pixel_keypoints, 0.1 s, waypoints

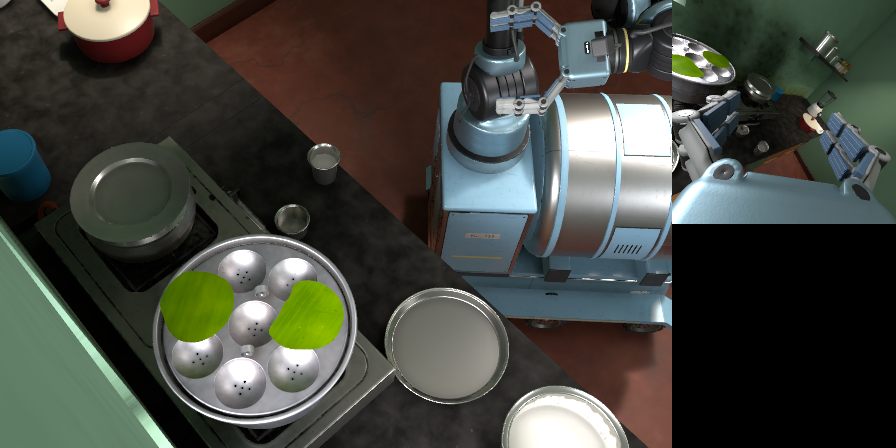R 236 -239 1096, -98 6 20, -4 -99 14, 117. Camera 1317, -2 -51 -86

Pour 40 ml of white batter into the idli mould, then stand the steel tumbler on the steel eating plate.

R726249519647330521640203523
